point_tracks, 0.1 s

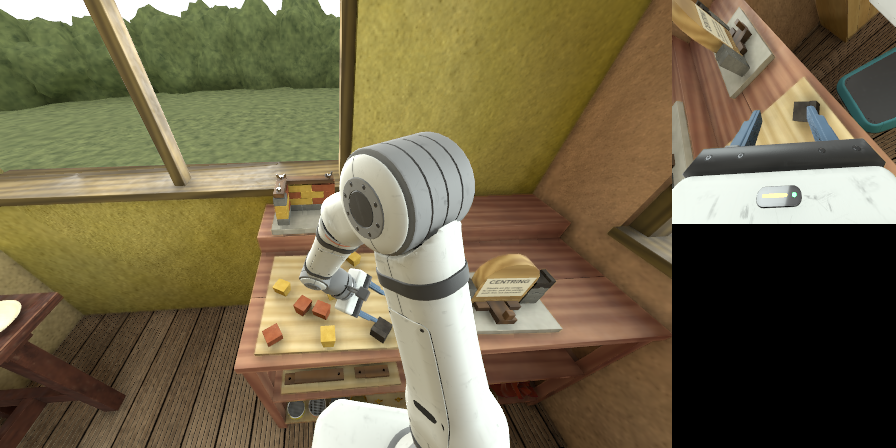R 113 227 660, 70 52 49, -39 85 -35, 65. Base. Head 8 39. Camera 753, 0 -77 -63
0: (346.3, 287.6, 0.602)
1: (380.4, 289.6, 0.675)
2: (370.4, 319.2, 0.646)
base: (0.000, 0.000, 0.000)
head: (0.134, 0.687)

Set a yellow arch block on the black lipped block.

0: (324.6, 295.3, 0.608)
1: (360.6, 294.9, 0.683)
2: (354.9, 325.8, 0.641)
